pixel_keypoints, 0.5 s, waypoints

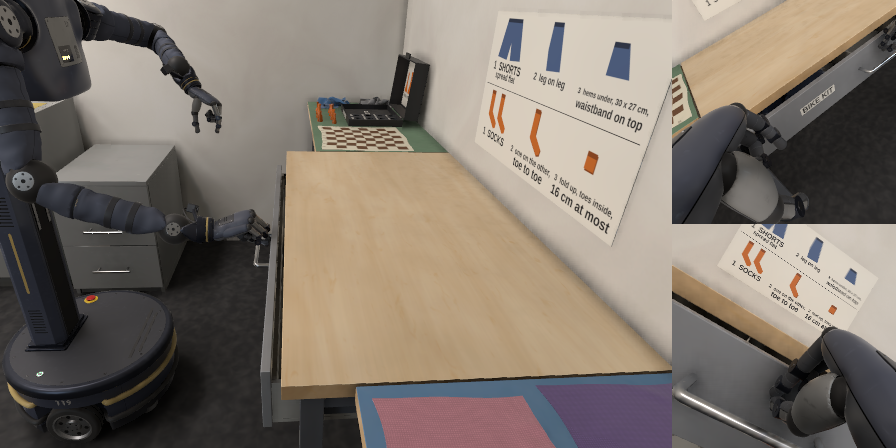R -171 37 1118, 69 53 50, 70 -67 -26, 0, tips 13 36 123, 19 46 124, 6 44 68, -10 41 61, -22 40 55. L -413 -305 1426, -2 99 14, -98 -5 21, 34, tips 15 -13 124, 15 -80 125, 7 -44 74, -10 -41 66, -21 -39 59. Base. Camera 624, 4 -89 -45

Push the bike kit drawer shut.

R405481503439525504446514502t500504499i500507501m500500500r500500500l501500501 L371300500363357501380357499t500500500i500500500m500500500r500500500l501500499 B500500500
